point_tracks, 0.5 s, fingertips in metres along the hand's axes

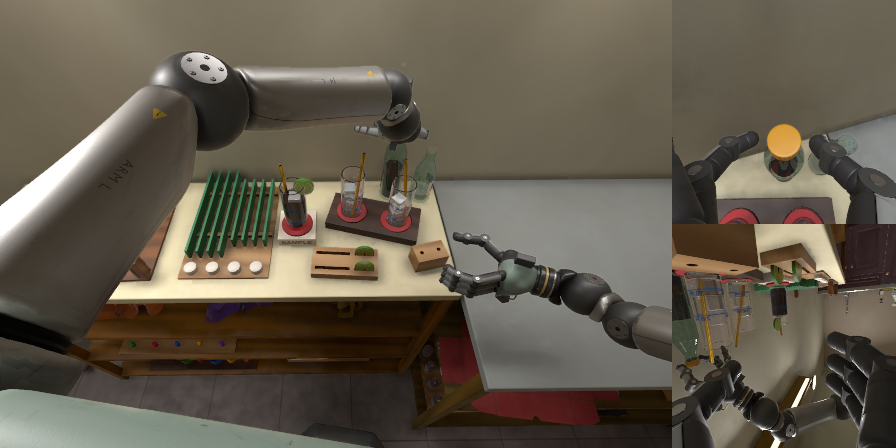R 248 67 671, -91 -27 33, -41 72 -56, 84, tips 0 -52 145, 23 49 147, 0 50 147, -23 49 146. L 159 -232 797, 21 -19 96, 95 28 -15, 49, tips 0 34 145, 23 -103 129, 0 -32 146, -23 -103 129. Base. Head 8 52. Camera 723, 0 -61 -79
0: (517.4, 273.6, 0.632)
1: (459.3, 236.7, 0.700)
2: (449.0, 275.5, 0.642)
3 thumb: (0.000, -0.052, 0.145)
4 index: (0.023, 0.049, 0.147)
5 middle: (0.000, 0.050, 0.147)
6 ring: (-0.023, 0.049, 0.146)
10: (398.2, 124.2, 0.682)
11: (412.9, 132.4, 0.792)
12: (385.7, 125.7, 0.802)
13 thumb: (0.000, 0.034, 0.145)
14 index: (0.023, -0.103, 0.129)
15 middle: (0.000, -0.032, 0.146)
16 ring: (-0.023, -0.103, 0.129)
base: (0.000, 0.000, 0.000)
head: (0.140, 0.908)

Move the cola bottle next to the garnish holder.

0: (517.3, 273.5, 0.632)
1: (459.2, 236.5, 0.700)
2: (448.9, 275.6, 0.642)
3 thumb: (0.000, -0.053, 0.145)
4 index: (0.023, 0.050, 0.147)
6 ring: (-0.023, 0.050, 0.146)
10: (398.2, 124.1, 0.682)
11: (407.3, 131.0, 0.794)
12: (391.2, 127.0, 0.800)
13 thumb: (0.000, 0.019, 0.145)
15 middle: (0.000, -0.017, 0.146)
head: (0.143, 0.907)
